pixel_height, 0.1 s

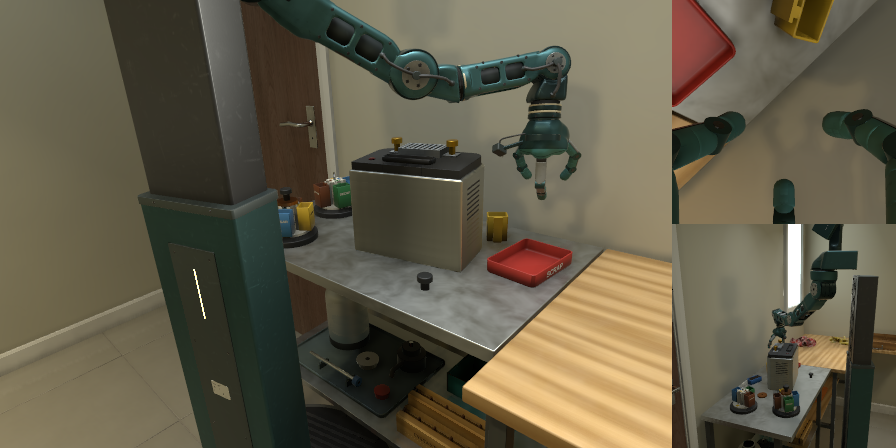R 429 311 965, 23 90 36, 43 -43 80, 68, tips 0 -42 152, 37 21 152, -36 21 152. Base. Camera 470, -3 36 93, 100 9 0

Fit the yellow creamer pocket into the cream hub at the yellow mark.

R536185144485473498501t500500500i501500500m500500500 B500500500
